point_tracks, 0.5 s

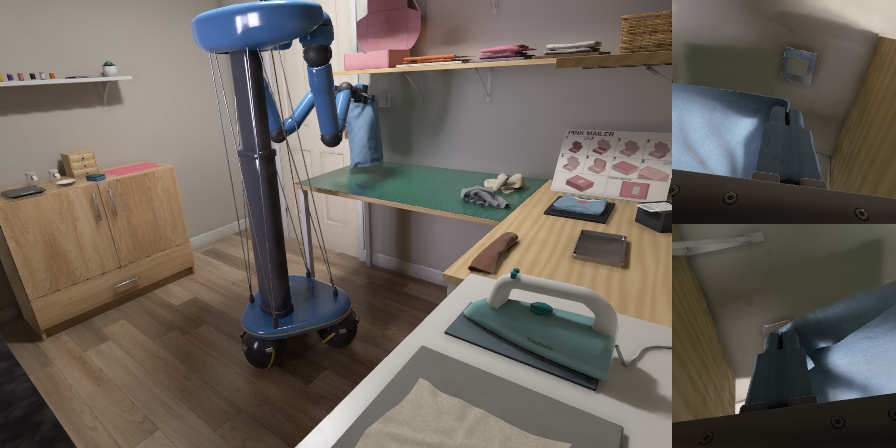R 192 -685 2146, 64 -7 76, -10 98 18, 3. L 47 -722 2267, 64 -7 76, 10 -98 -18, 2. Base. Camera 1380, -6 -93 -36
0: (357.2, 92.3, 2.055)
1: (370.8, 94.1, 2.144)
2: (370.3, 98.4, 2.148)
10: (329.4, 92.8, 2.176)
11: (343.4, 94.5, 2.265)
12: (343.0, 98.5, 2.269)
base: (0.000, 0.000, 0.000)

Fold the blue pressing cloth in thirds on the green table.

0: (363.8, 95.1, 2.108)
1: (376.8, 95.4, 2.196)
2: (376.4, 100.1, 2.201)
10: (336.1, 95.3, 2.230)
11: (349.6, 95.9, 2.318)
12: (349.3, 99.8, 2.322)
